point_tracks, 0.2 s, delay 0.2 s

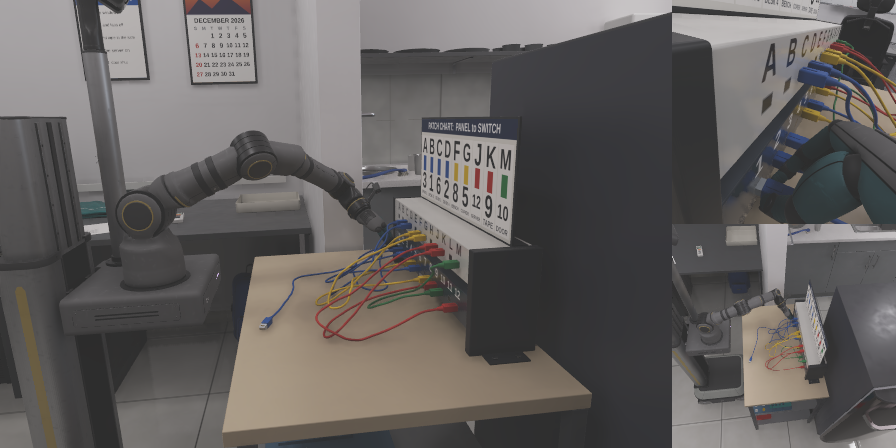R 150 53 1170, 60 76 25, 13 21 -97, 3, tips 12 28 104, 13 50 105, 6 38 53. Base. Camera 394, -3 -97 -23
0: (365.4, 208.2, 1.141)
1: (391.1, 242.3, 1.181)
2: (393.4, 244.5, 1.159)
3: (0.012, 0.028, 0.104)
4: (0.013, 0.050, 0.105)
5: (0.006, 0.038, 0.053)
base: (0.000, 0.000, 0.000)

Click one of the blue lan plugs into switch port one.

0: (367.2, 208.3, 1.141)
1: (393.0, 242.5, 1.180)
2: (395.0, 244.4, 1.161)
3: (0.016, 0.041, 0.100)
4: (0.015, 0.037, 0.100)
